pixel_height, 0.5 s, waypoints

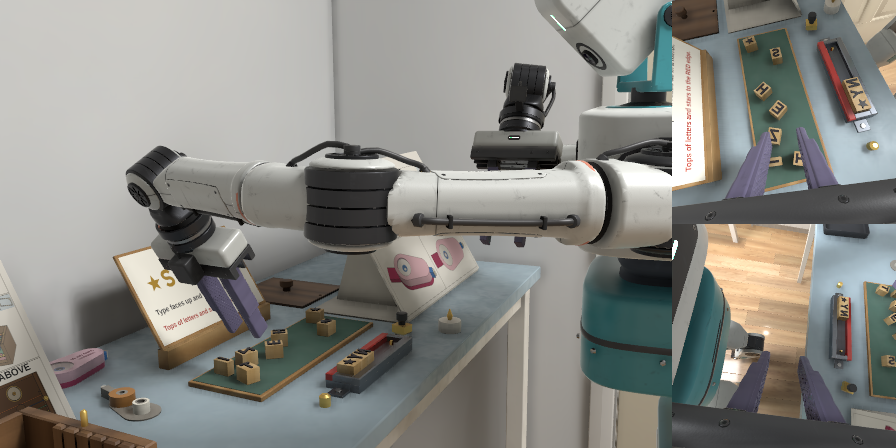R 244 211 1034, -24 87 -44, -88 0 48, 40. L -136 310 951, 30 85 43, 82 -1 -57, 36. Base. Camera 391, 0 18 98, 100 3 0

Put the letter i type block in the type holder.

R502235179500500500500 L223331070500500501500 B500500500
